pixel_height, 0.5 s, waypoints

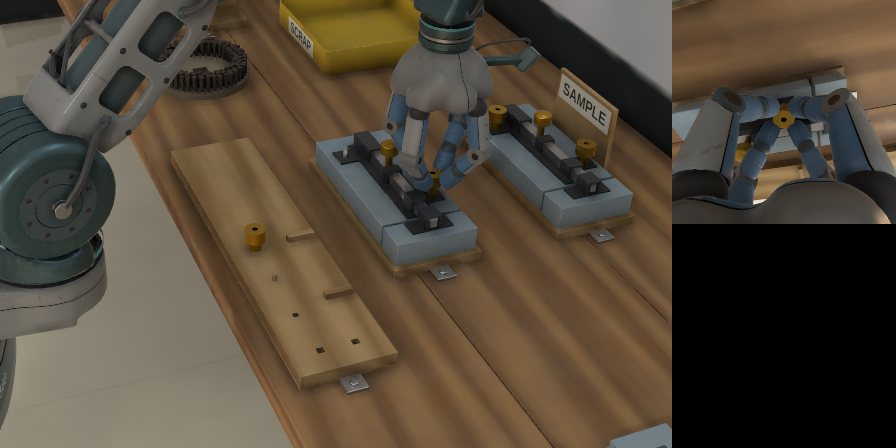R 135 672 1097, 0 100 0, -56 0 -83, 20, tips 0 -20 157, 19 0 157, 0 19 158, -20 0 157. Base. Camera 730, 2 57 82, 100 -3 0

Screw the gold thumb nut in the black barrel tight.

R433165062500475500501t500500500i501500500m500501499r500500500 B500500500
